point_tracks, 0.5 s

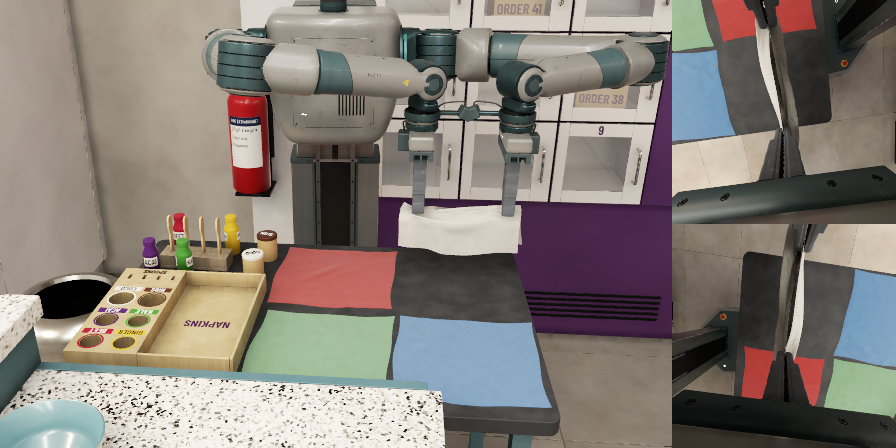R 168 -36 1449, 1 91 41, -10 41 -90, 2. L 346 -30 1430, 1 91 41, 10 -41 91, 2. Base. Camera 731, -1 -91 -41
0: (419.7, 149.2, 1.400)
1: (417.1, 203.1, 1.460)
2: (417.2, 207.4, 1.439)
10: (512.6, 151.2, 1.381)
11: (506.1, 205.9, 1.440)
12: (507.4, 210.2, 1.420)
base: (0.000, 0.000, 0.000)

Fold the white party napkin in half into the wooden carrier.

0: (402.6, 154.9, 1.356)
1: (399.2, 209.9, 1.416)
2: (400.8, 214.1, 1.398)
10: (493.6, 152.4, 1.367)
11: (486.7, 206.6, 1.430)
12: (490.2, 211.7, 1.407)
